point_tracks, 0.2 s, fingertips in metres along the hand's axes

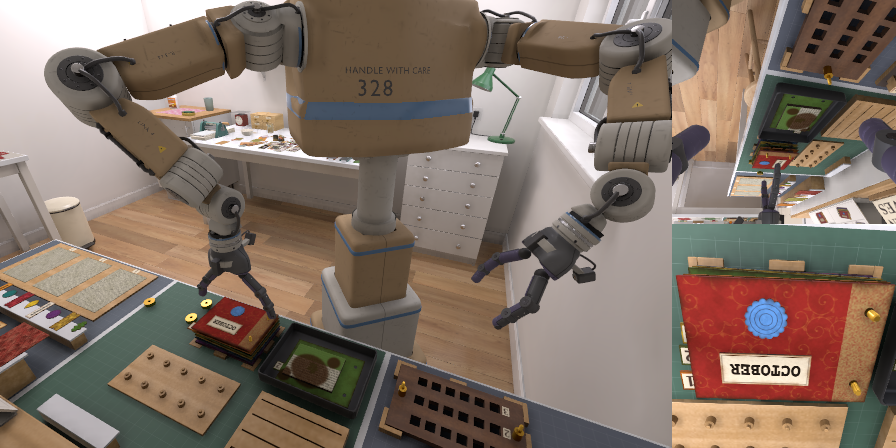R -213 173 676, -1 89 45, 92 18 -33, 126, tips 0 -90 136, 0 89 137. L 263 124 543, -58 69 43, -9 47 -88, 95, tips 0 56 146, 0 -55 147. Base. Camera 560, 1 -88 -48
0: (227.6, 256.2, 0.622)
1: (208.2, 295.0, 0.701)
2: (264.3, 313.3, 0.652)
3 thumb: (0.000, -0.090, 0.136)
4 index: (0.000, 0.089, 0.137)
10: (549.3, 249.8, 0.491)
11: (500.6, 320.3, 0.492)
12: (477.9, 275.0, 0.593)
13 thumb: (0.000, 0.056, 0.146)
14 index: (0.000, -0.055, 0.147)
base: (0.000, 0.000, 0.000)

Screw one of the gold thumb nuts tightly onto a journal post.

0: (227.5, 256.2, 0.622)
1: (208.2, 294.9, 0.700)
2: (264.3, 313.4, 0.651)
4 index: (0.000, 0.089, 0.136)
10: (549.2, 249.8, 0.491)
11: (500.6, 320.5, 0.492)
12: (477.8, 275.0, 0.593)
14 index: (0.000, -0.056, 0.147)
